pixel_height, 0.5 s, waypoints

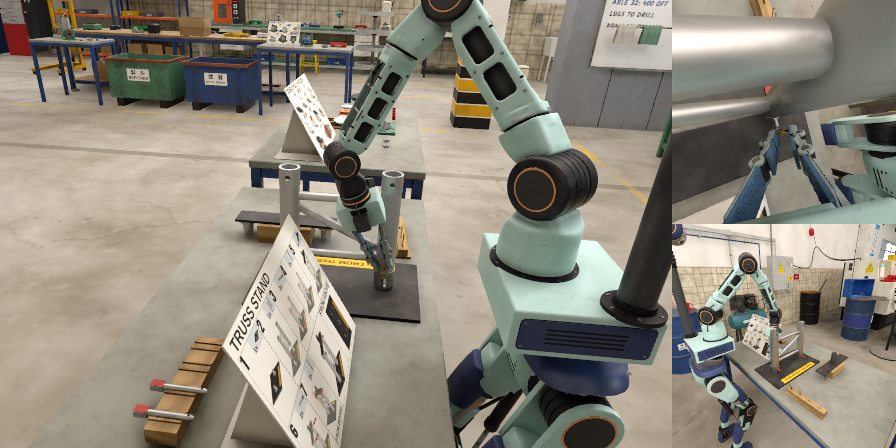R 125 554 991, 37 91 17, 93 -36 -9, 19. Base. Camera 671, 2 42 91, 100 -4 0

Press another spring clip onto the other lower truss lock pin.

R380260116500500500481 B500500500
